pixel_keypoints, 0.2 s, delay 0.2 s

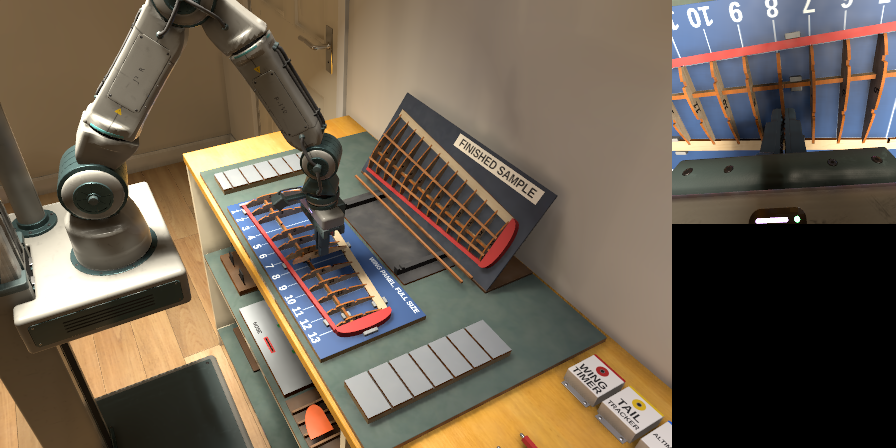R -29 51 1131, -1 78 62, -45 -56 70, 3. Base. Camera 801, 2 -79 -62

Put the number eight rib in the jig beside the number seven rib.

R485467503488540504484533500 B500500500
